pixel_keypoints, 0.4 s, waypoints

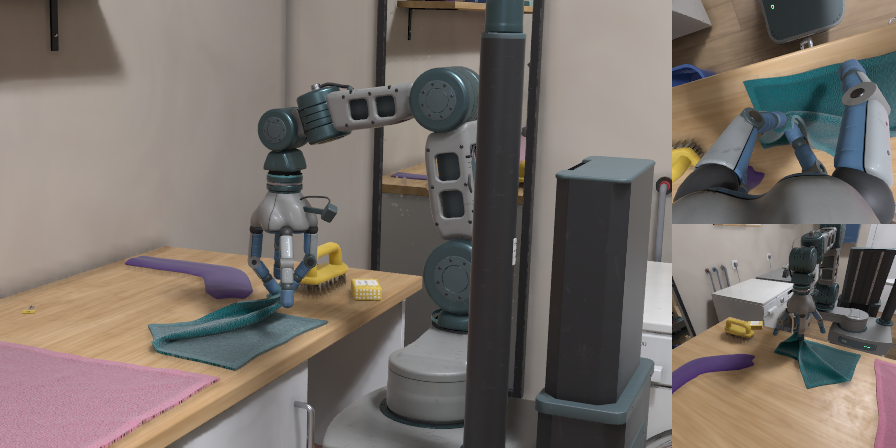R -88 101 1868, -2 98 18, -99 0 -11, 3, tips 0 -8 158, 97 0 156, 0 13 158, -97 0 156. Camera 515, 2 -98 -18

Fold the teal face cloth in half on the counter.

R456508497460612499450613497t500508496i501500500m500489494r499500500
